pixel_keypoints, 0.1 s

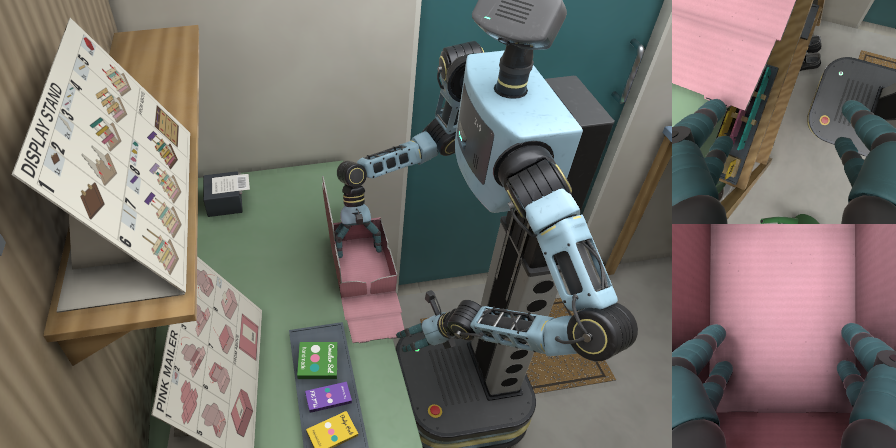R 64 71 1664, 10 95 30, -99 13 -9, 96, tips 19 -56 131, 19 56 131, -19 57 130, -19 -57 131. L 218 279 1472, -32 31 90, 88 -26 40, 96, tips 19 56 131, 19 -56 131, -19 -56 131, -19 56 131. Base. Camera 2068, -2 -71 -70

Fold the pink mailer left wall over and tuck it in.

R519480505543534505500543504t500499500i500500500m500496502r500502502 L609663520603658520565685516t500501500i500499500m500500500r500500500 B500500500
